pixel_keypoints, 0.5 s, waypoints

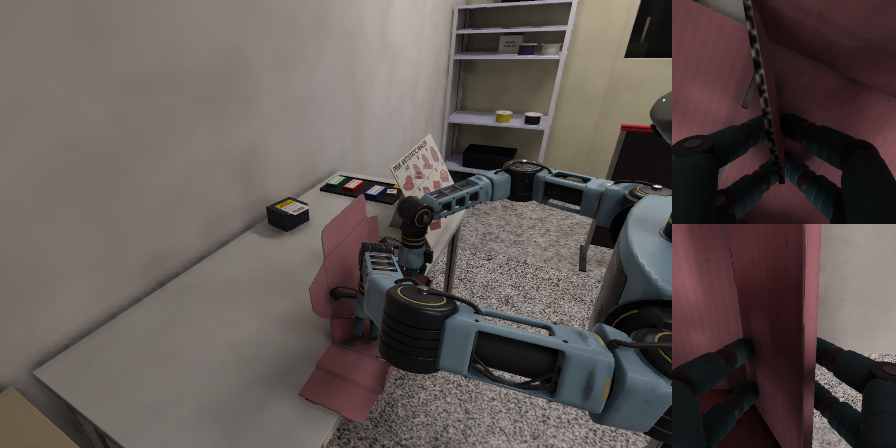R 197 168 1008, 3 89 46, 50 -41 77, 32, tips 18 -27 129, 19 21 129, -19 22 129, -19 -26 129. L 69 263 896, -7 87 50, 10 -49 87, 0, tips 19 2 128, 19 -10 129, -19 -5 130, -19 5 130. Base. Camera 1501, -5 -88 -48

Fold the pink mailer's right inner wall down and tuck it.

R575536500569598506574587494t500519494i500475489m500475490r500528490 L532613509526665508526674508t500485491i500525486m500529480r500469480 B500500500
